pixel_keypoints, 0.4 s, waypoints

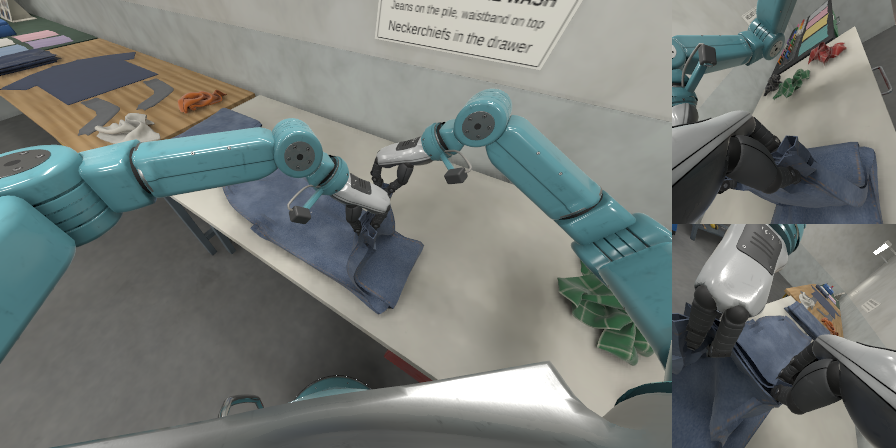R 112 -76 525, -5 59 80, -87 -42 25, 0, tips 17 45 122, 19 58 126, 4 53 124. L 63 13 473, 8 61 79, -100 9 4, 0, tips 15 -35 125, 22 -49 125, 2 -47 125. Base. Head -8 52. Camera 1388, 0 -62 -79

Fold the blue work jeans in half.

R537395618532458596525454596t502522489i500478490m501494497 L511452616506510594518508595t503468485i496522489m503510494 B500500500
